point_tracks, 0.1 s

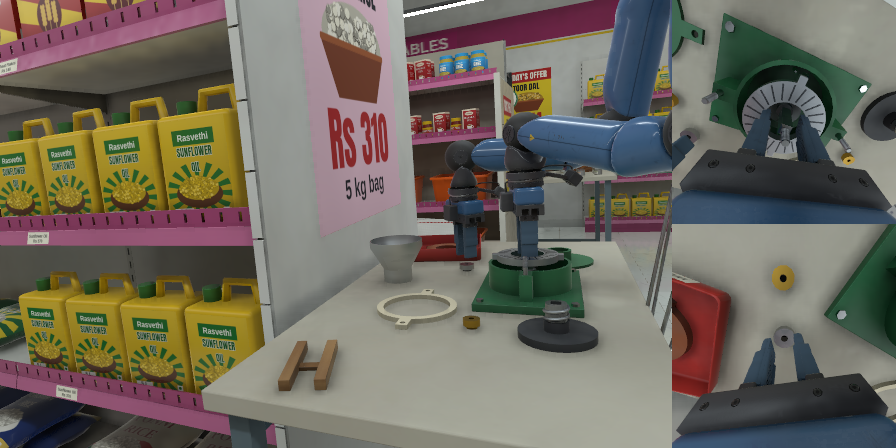R 310 64 1121, 9 98 15, 25 12 -96, 28. L 369 50 909, 9 99 14, -23 16 -96, 37. Base. Camera 1140, -9 -99 -14
0: (462.7, 199.9, 1.103)
1: (460.1, 248.3, 1.144)
2: (470.6, 251.8, 1.097)
10: (524.6, 186.8, 0.892)
11: (528.9, 252.1, 0.882)
12: (524.3, 245.8, 0.937)
base: (0.000, 0.000, 0.000)

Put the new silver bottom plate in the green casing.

0: (462.8, 199.7, 1.103)
1: (460.2, 248.0, 1.144)
2: (470.6, 251.6, 1.097)
10: (525.3, 185.8, 0.891)
11: (530.0, 251.9, 0.875)
12: (524.4, 244.2, 0.942)
